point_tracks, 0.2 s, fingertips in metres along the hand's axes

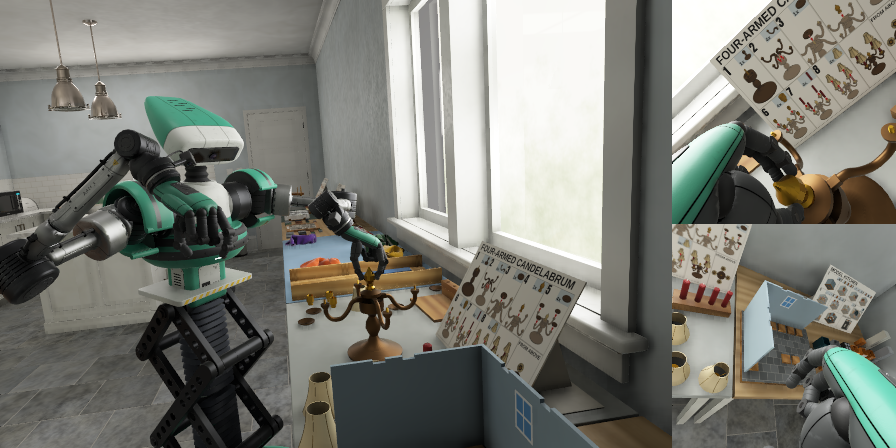R -231 54 764, 8 98 16, 92 -1 -39, 40, tips 15 9 117, 15 85 118, 6 43 74, -10 40 66, -22 39 59. L 88 134 1143, 8 99 15, -99 9 -7, 25, tips 14 -26 124, 24 -66 126, 7 -67 125, -9 -40 66, -21 -39 59. Base. Camera 538, -8 -98 -16
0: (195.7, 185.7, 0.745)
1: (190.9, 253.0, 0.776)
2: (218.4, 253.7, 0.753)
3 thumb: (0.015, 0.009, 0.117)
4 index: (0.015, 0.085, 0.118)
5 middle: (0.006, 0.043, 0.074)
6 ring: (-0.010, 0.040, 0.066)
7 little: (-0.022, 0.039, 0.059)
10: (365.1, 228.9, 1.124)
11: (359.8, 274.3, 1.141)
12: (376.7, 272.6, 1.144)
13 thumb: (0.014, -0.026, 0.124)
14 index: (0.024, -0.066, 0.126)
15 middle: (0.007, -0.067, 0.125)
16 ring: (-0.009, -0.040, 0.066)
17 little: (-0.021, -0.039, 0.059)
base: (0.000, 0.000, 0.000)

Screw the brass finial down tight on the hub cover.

0: (195.8, 185.5, 0.745)
1: (191.0, 252.8, 0.776)
2: (218.5, 253.5, 0.753)
4 index: (0.015, 0.084, 0.118)
5 middle: (0.006, 0.044, 0.073)
7 little: (-0.021, 0.039, 0.059)
10: (365.4, 229.0, 1.125)
11: (363.1, 273.8, 1.145)
12: (373.8, 273.2, 1.143)
13 thumb: (0.016, -0.042, 0.120)
14 index: (0.023, -0.058, 0.123)
15 middle: (0.006, -0.060, 0.123)
16 ring: (-0.010, -0.040, 0.063)
17 little: (-0.021, -0.039, 0.056)
